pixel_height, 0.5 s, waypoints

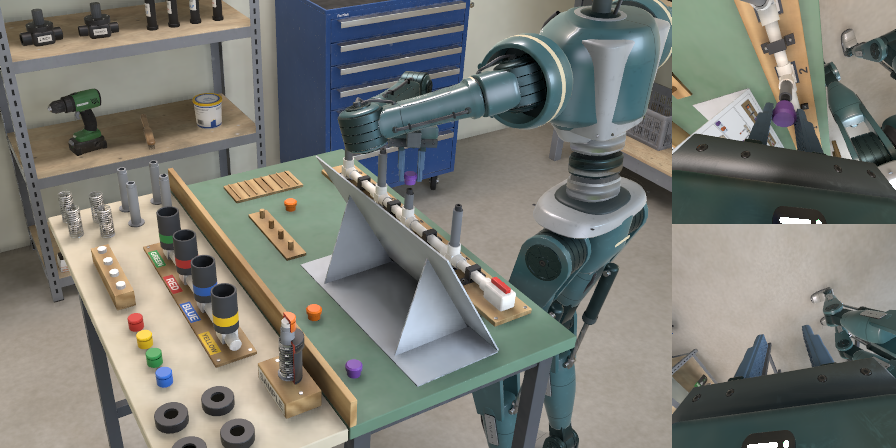R 649 846 2000, 1 100 -1, 46 -1 -89, 50. L 179 850 1606, -1 98 -20, 100 1 -2, 30. Base. Camera 997, 0 52 85, 100 -1 0

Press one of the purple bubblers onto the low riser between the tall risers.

R568108151 L409181132499500500470 B500500500
